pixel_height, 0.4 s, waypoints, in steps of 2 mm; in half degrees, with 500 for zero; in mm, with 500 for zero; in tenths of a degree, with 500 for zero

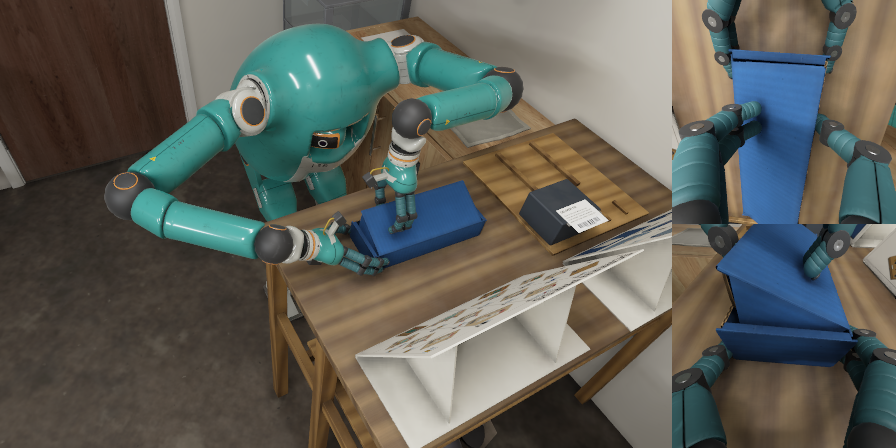R 117 832 683, 78 47 40, 50 -9 -86, 103, tips 0 -59 146, 12 62 146, -12 59 147. L 165 773 719, -4 99 -12, -44 9 89, 52, tips 0 38 146, 12 -31 146, -12 -32 147. Base. Camera 1716, 5 74 67, 100 -7 0

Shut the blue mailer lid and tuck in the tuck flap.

R363245442500499500485t500514501i500481501m500484501 L384213468499499500485t500491498i500504499m500506499
